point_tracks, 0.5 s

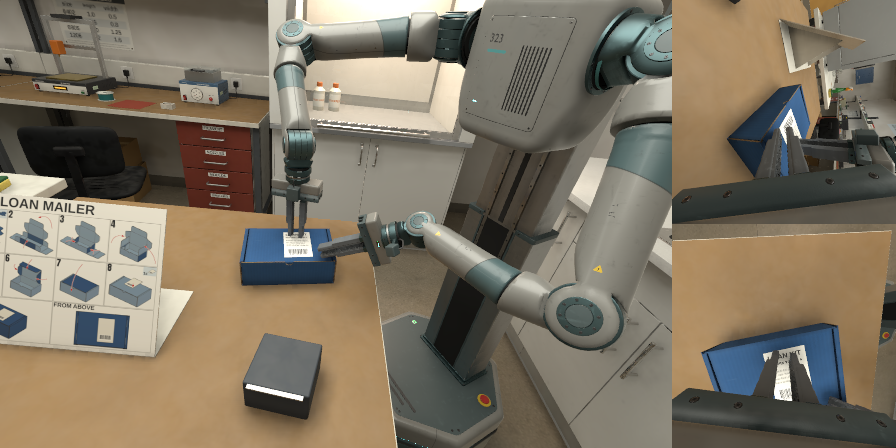R -116 23 930, -9 85 52, 97 18 -12, 20. L -31 70 850, -91 22 35, -36 -84 -41, 10. Base. Camera 1388, 9 -85 -52
0: (296.3, 193.9, 0.868)
1: (288.5, 229.6, 0.933)
2: (301.6, 232.2, 0.928)
10: (366.2, 240.4, 0.809)
11: (321.2, 244.8, 0.844)
12: (325.4, 253.9, 0.857)
base: (0.000, 0.000, 0.000)

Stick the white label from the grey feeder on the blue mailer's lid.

0: (296.9, 203.8, 0.830)
1: (288.8, 240.4, 0.895)
2: (302.6, 243.1, 0.890)
10: (365.7, 242.9, 0.814)
11: (321.3, 247.8, 0.851)
12: (325.6, 256.8, 0.863)
